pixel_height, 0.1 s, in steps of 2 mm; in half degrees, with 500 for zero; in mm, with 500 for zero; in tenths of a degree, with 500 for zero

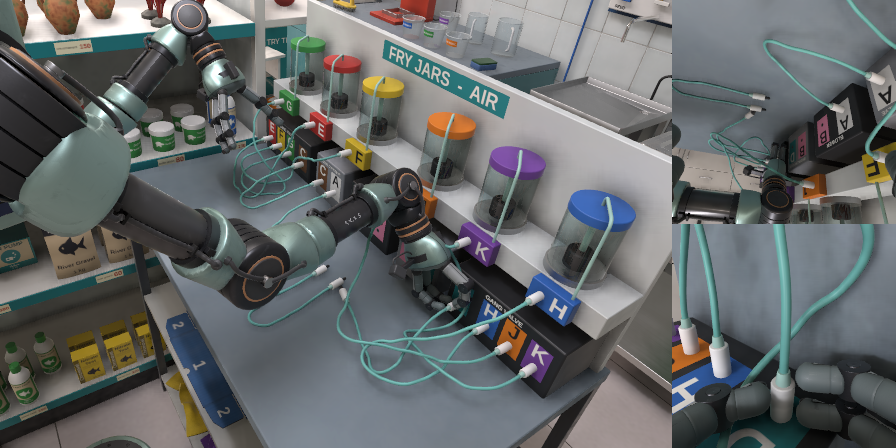R 255 625 623, 51 76 -40, -49 64 59, 14, tips 0 -16 129, 12 15 130, -12 14 130. L -132 447 908, 55 75 -37, 56 0 83, 126, tips 0 75 146, 12 -74 146, -12 -74 147. Base. Camera 1516, 4 59 81, 100 -7 0

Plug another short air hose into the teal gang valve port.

R453307446500500502512t500493501i500506501m500505501 L253131535500500500499t500500500i500499500m500500500 B500500500
